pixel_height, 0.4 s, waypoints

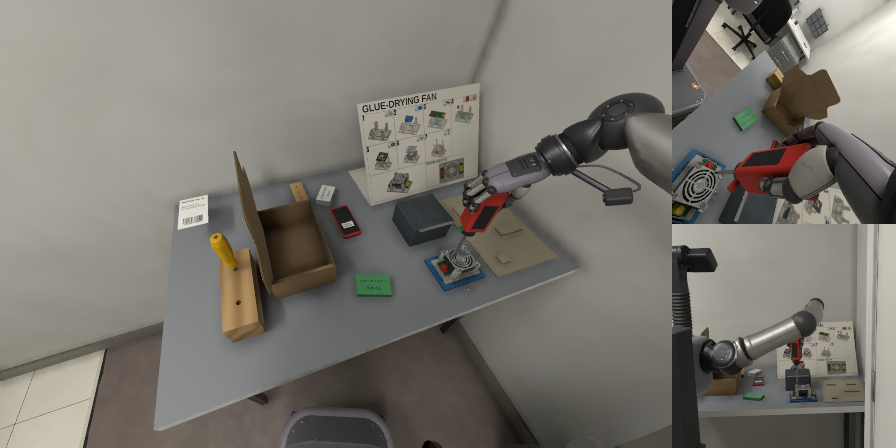R 280 344 334, 0 99 17, -100 0 -3, 36, tips 13 13 104, 17 62 105, 3 62 106, -10 61 102. Base. Head 2 50. Camera 587, 0 76 65, 100 0 0

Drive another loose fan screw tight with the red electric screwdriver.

R477200243501508500485t497529491i500484496m501492497r500495499 B500500500
